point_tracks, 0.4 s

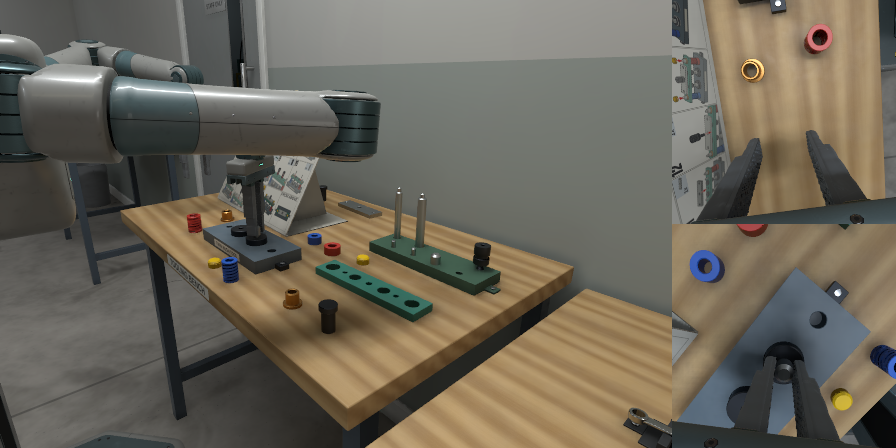R -187 10 988, 0 95 33, -35 31 -89, 20. L -407 -152 1245, 0 94 33, -77 21 -60, 52. Base. Camera 399, 0 -94 -33
0: (251.3, 176.7, 0.949)
1: (259.0, 224.7, 1.005)
2: (250.2, 230.0, 0.970)
10: (191.4, 129.6, 1.205)
11: (184.0, 173.0, 1.224)
12: (207.7, 169.5, 1.267)
base: (0.000, 0.000, 0.000)

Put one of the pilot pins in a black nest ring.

0: (251.5, 179.2, 0.950)
1: (257.2, 228.3, 0.998)
2: (252.8, 231.1, 0.980)
10: (191.4, 129.6, 1.205)
11: (184.0, 172.9, 1.224)
12: (207.7, 169.5, 1.267)
